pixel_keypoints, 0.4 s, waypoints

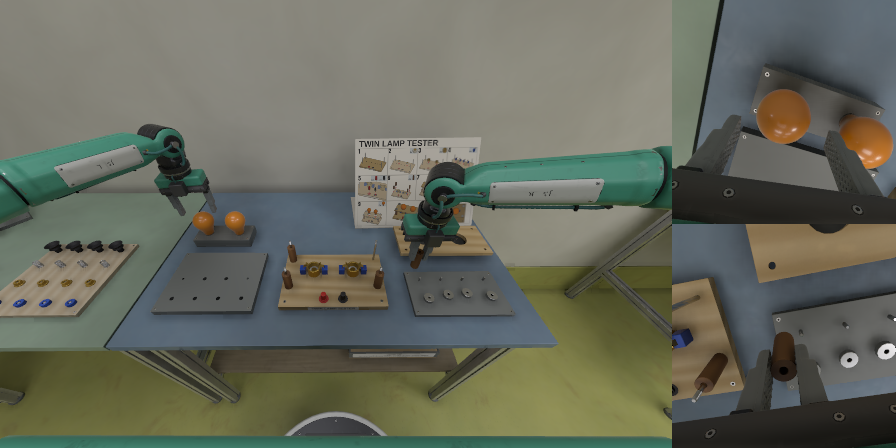R 211 79 574, 0 74 67, 100 -1 0, 21. L -418 -44 677, 0 74 67, 99 -11 12, 79. Base. Head 0 42. Camera 553, 0 -74 -67

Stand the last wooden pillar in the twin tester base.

R550430490537492491549491491 L343424502 B500500500 E499500
